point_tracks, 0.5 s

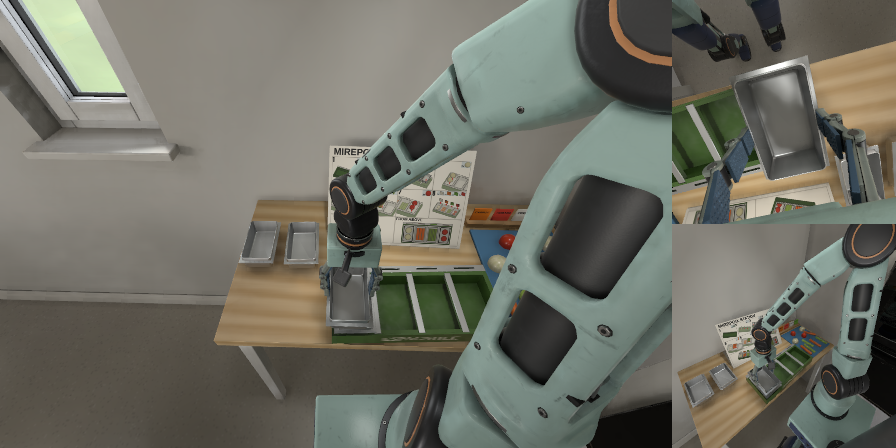R 30 143 630, -1 68 73, -100 -2 0, 85. Base. Camera 1578, 0 -67 -74
0: (351.5, 254.9, 0.542)
1: (372.1, 287.5, 0.630)
2: (324.9, 286.6, 0.630)
base: (0.000, 0.000, 0.000)

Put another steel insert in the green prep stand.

0: (406.8, 252.3, 0.572)
1: (417.7, 283.2, 0.660)
2: (376.1, 283.7, 0.659)
